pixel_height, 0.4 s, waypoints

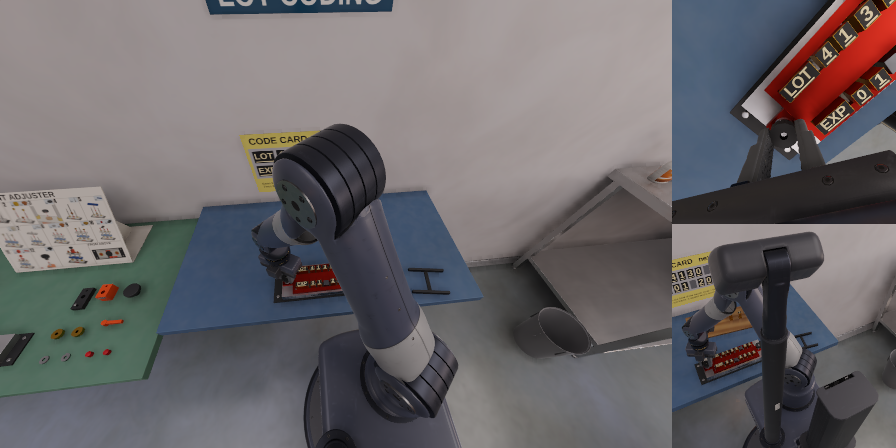R -157 653 323, 0 100 0, 92 0 -39, 27. Base. Head -6 50. Camera 713, 0 77 64, 100 0 0

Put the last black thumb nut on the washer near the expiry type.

R285276059500611500473 B500500500
